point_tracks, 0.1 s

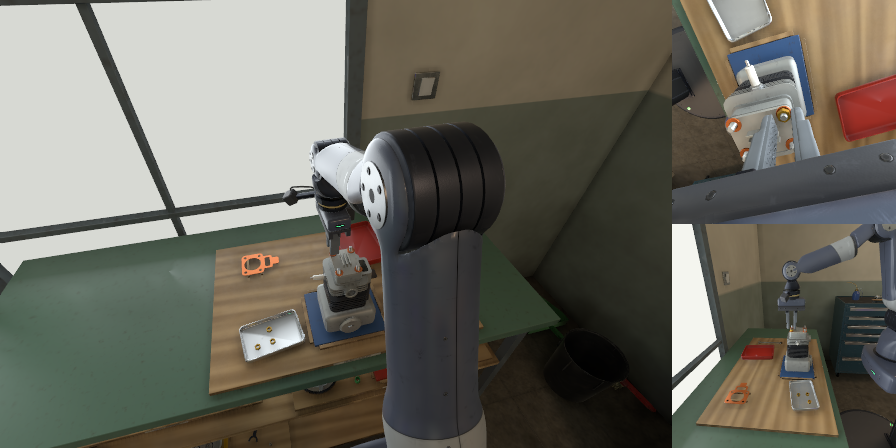R -7 49 728, 0 76 65, -28 -63 73, 18. Base. Camera 757, 0 -76 -65
0: (331.3, 202.7, 0.650)
1: (334.1, 250.2, 0.714)
2: (329.5, 239.0, 0.742)
base: (0.000, 0.000, 0.000)

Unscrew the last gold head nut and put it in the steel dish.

0: (331.5, 204.9, 0.653)
1: (330.0, 252.1, 0.717)
2: (333.7, 240.7, 0.746)
